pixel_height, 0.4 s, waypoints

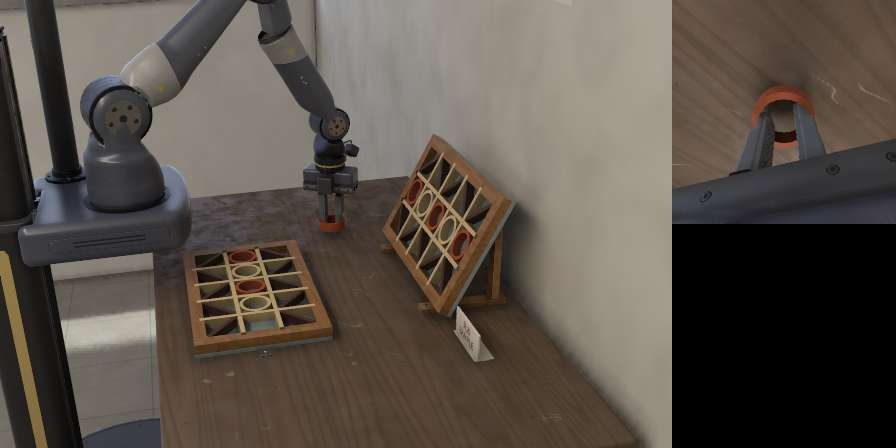R -26 723 1656, 0 100 0, 95 0 -30, 22. Base. Camera 755, -1 41 91, 100 2 0

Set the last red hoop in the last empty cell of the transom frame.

R319223057500500500504 B500500500
